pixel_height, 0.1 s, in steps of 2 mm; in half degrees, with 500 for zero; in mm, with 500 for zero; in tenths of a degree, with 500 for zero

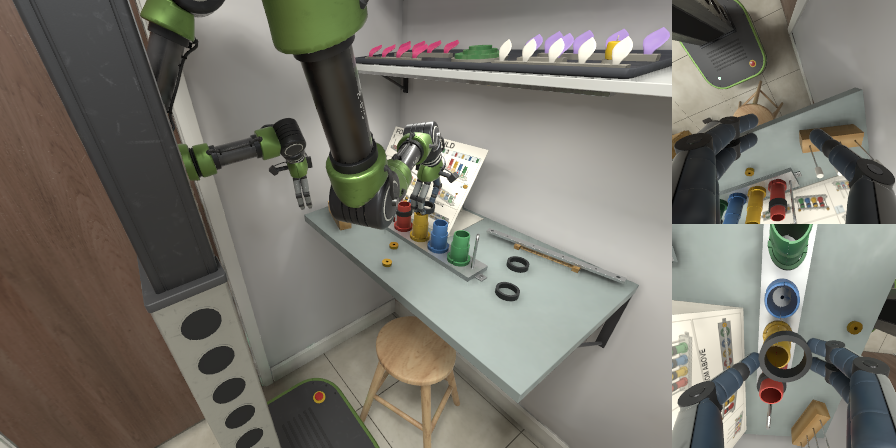R 236 475 864, -4 100 3, -71 -1 -71, 49, tips 0 -33 145, 12 33 147, -12 33 146. L -130 448 909, 7 99 8, -9 -7 99, 56, tips 0 37 145, 12 -36 147, -12 -37 147. Base. Camera 1484, -4 52 85, 100 8 0

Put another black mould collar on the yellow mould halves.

R421205496497495496485t500511498i500490498m500490498 L304197518500500500501t500500500i500500500m500500500 B500500500
